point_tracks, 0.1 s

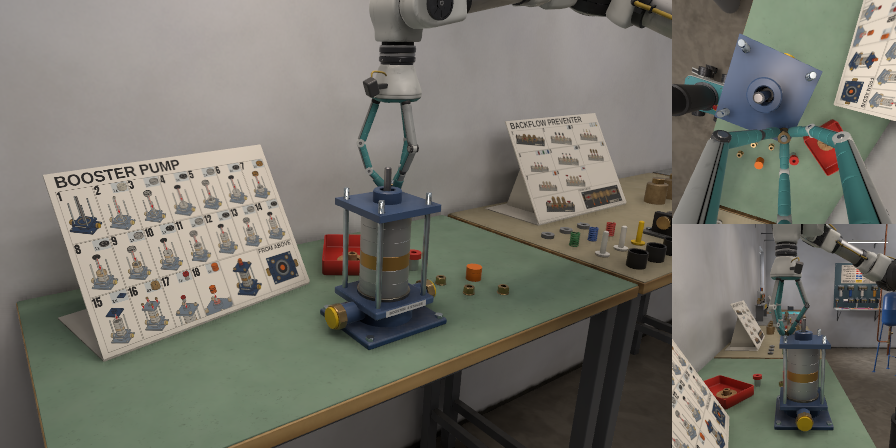R 98 -70 963, -1 95 31, -43 -28 86, 14, tips 0 -13 198, 11 7 199, -11 7 198. Camera 458, 1 -95 -31
0: (393.8, 114.0, 0.926)
1: (395.9, 185.4, 0.949)
2: (386.0, 181.1, 0.977)
3: (0.000, -0.013, 0.198)
4: (0.011, 0.007, 0.199)
5: (-0.011, 0.007, 0.198)

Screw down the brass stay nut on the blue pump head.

0: (393.9, 114.0, 0.926)
1: (393.6, 184.5, 0.954)
2: (388.4, 181.9, 0.971)
3: (0.000, 0.000, 0.194)
4: (-0.008, -0.005, 0.190)
5: (0.008, -0.006, 0.190)
